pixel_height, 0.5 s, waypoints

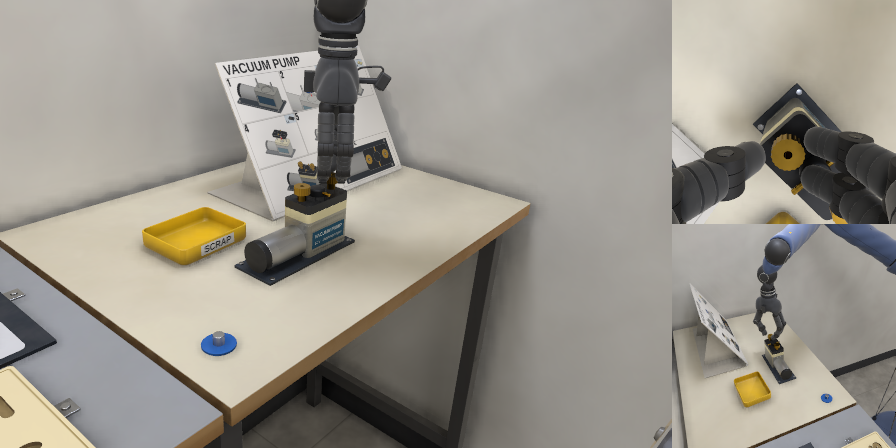R 8 310 894, 0 100 1, 7 1 -100, 26, tips 0 -25 176, 15 24 178, -15 24 178. Base. Camera 444, 2 42 91, 100 -5 0

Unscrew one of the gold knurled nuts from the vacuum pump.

R332165135500610500501t500500500i500500500m500500500 B500500500
